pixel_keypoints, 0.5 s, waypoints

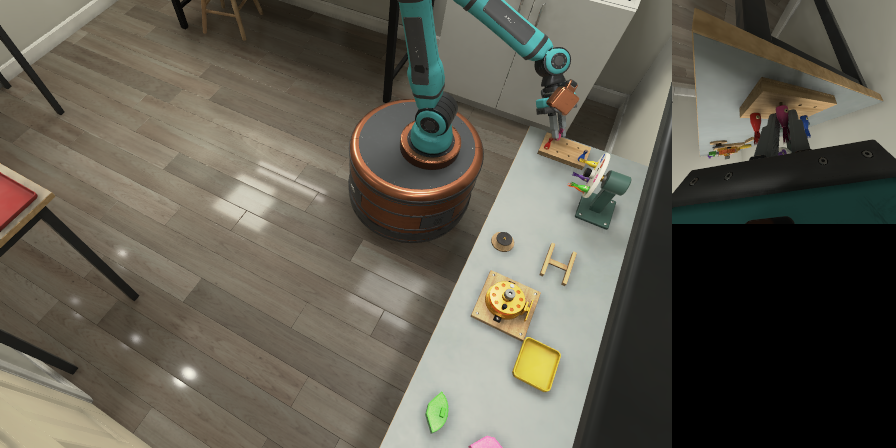R 723 -292 1451, 20 95 22, 97 -23 10, 14. Base. Camera 1952, -3 -52 -85

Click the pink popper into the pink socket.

R722299441722359452729357443 B500500500
